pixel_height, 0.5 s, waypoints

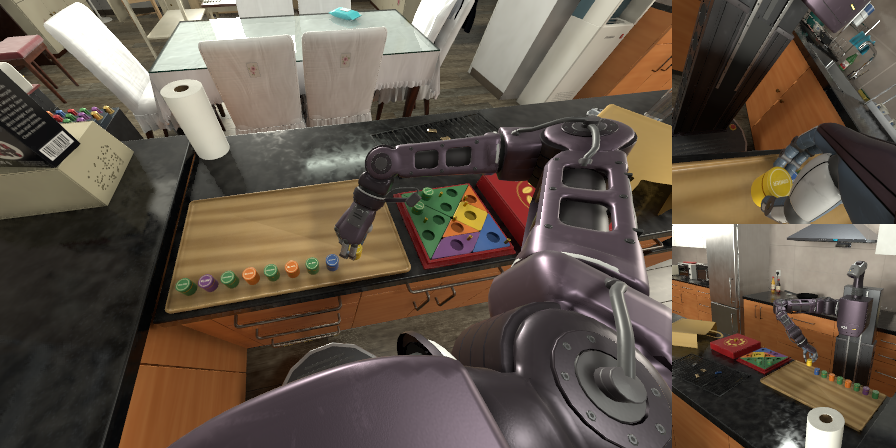R 44 467 251, 0 100 0, -59 0 -81, 26, tips 13 19 104, 20 58 105, 5 58 105, -8 34 52, -18 33 47. Base. Head -19 56. Camera 544, 0 83 56, 100 0 0

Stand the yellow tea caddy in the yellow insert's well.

R402228092500539500485t500511498i500495499m500495499r500500497l500501497 B500500500
